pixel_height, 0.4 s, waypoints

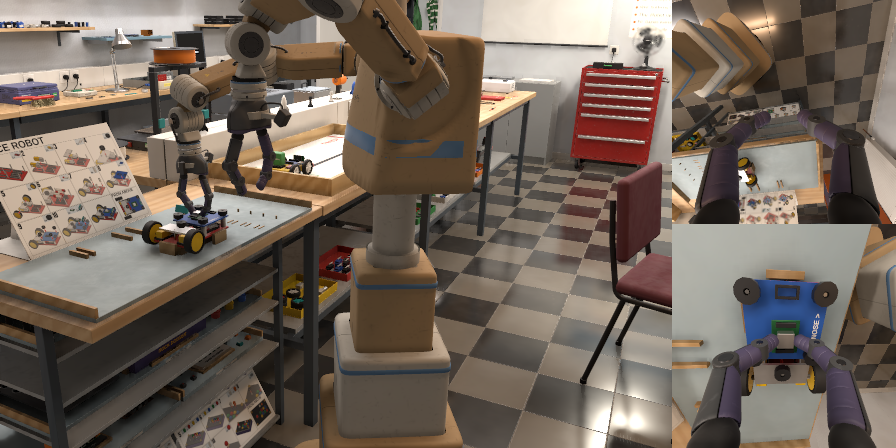R -354 496 1581, 7 100 -3, 89 -7 -46, 16, tips 0 -14 145, 0 19 148. L -142 288 1069, 0 100 1, -57 1 -82, 31, tips 0 24 146, 0 -23 147. Base. Camera 588, 0 32 95, 100 -2 0

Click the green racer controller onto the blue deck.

R196208095500500501485t500525487i500459476 L251183301500500500501t500500500i500500500 B500500500
